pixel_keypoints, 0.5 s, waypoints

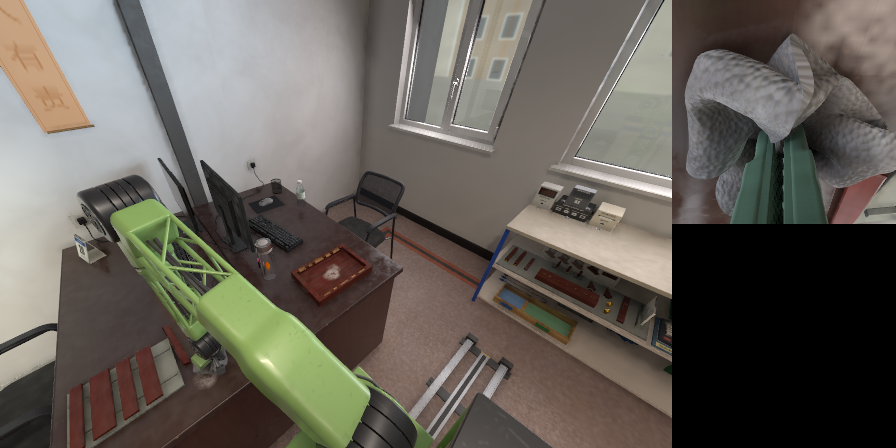R -479 517 959, -33 64 70, -52 49 -70, 4. Base. Camera 979, 0 -81 -58

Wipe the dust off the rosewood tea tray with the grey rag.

R359715444363725445360729453 B500500500
